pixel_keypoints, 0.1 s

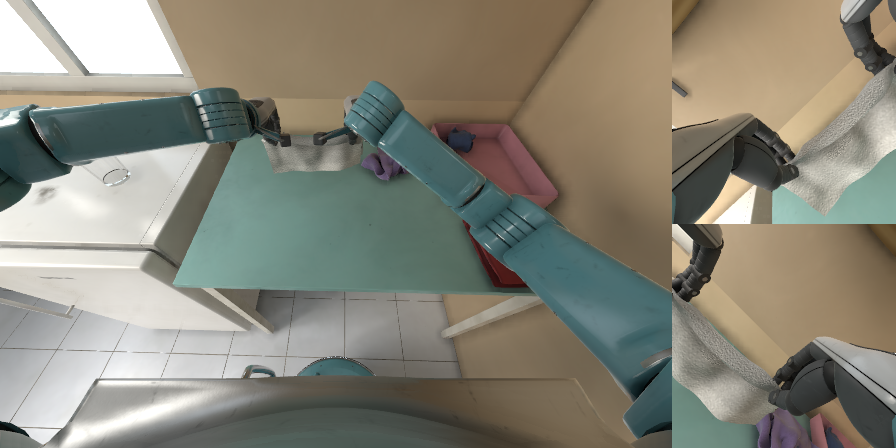R 38 -216 547, 0 24 97, -3 -97 24, 5, tips 16 34 124, 23 53 126, 4 55 125. L -151 -213 548, 0 24 97, -4 97 -24, 4, tips 16 -36 124, 22 -56 127, 5 -55 125. Base. Head 0 55. Camera 1333, 0 -57 -82

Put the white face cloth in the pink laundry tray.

R519309500515372502514362498t501521493i497485494m500494498 L421312500437374502438365498t502481493i498517493m500506498 B502499496
